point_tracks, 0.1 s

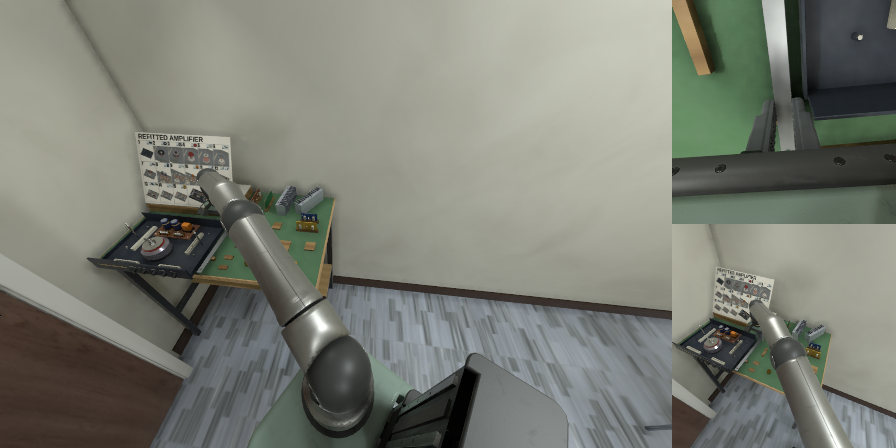R -447 2 945, 0 71 70, -99 -10 10, 15. Camera 688, 0 -71 -70
0: (218.8, 201.3, 0.861)
1: (233.0, 223.9, 0.943)
2: (225.2, 223.0, 0.947)

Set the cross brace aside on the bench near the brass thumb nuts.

0: (217.7, 198.4, 0.851)
1: (230.5, 221.3, 0.934)
2: (225.9, 220.8, 0.936)
